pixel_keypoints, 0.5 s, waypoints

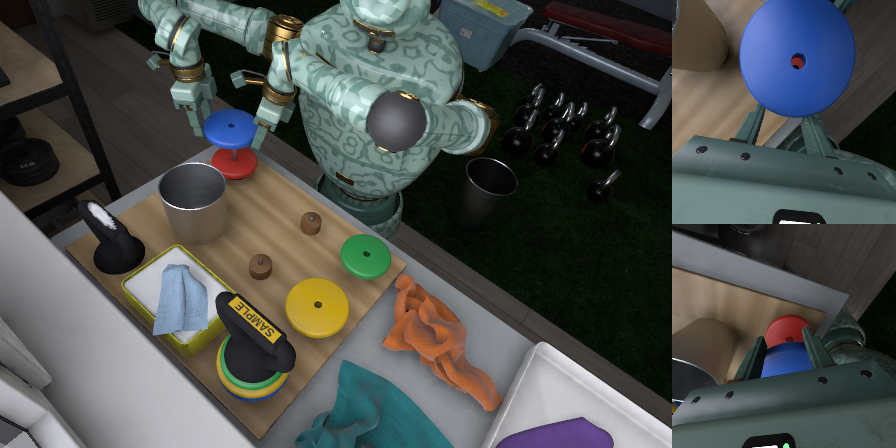R -307 -234 951, -2 64 77, 14 -76 63, 51. L -176 -206 956, -42 54 73, 13 -76 63, 51. Base. Camera 782, 15 -62 -77

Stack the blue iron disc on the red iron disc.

R358291519367371520377347514 L440316515427360510419385516 B500500500
